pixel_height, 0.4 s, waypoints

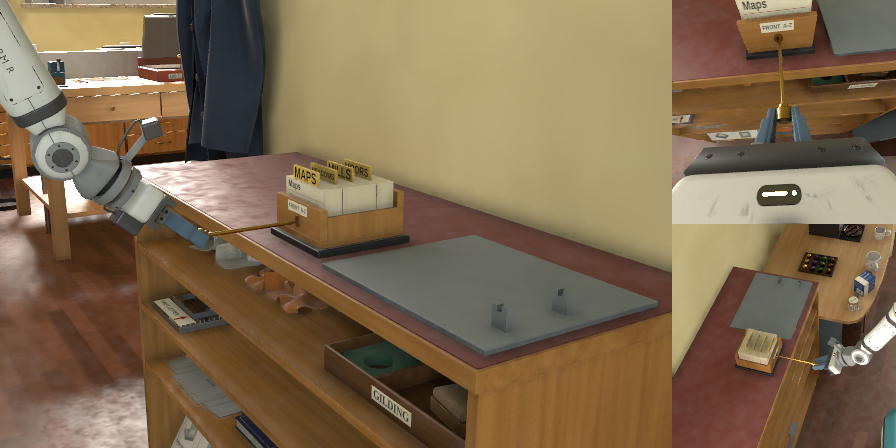R -200 313 1069, 66 64 40, 52 0 -85, 21. Base. Camera 354, 0 27 96, 100 0 0

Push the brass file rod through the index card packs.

R200233041500500500480
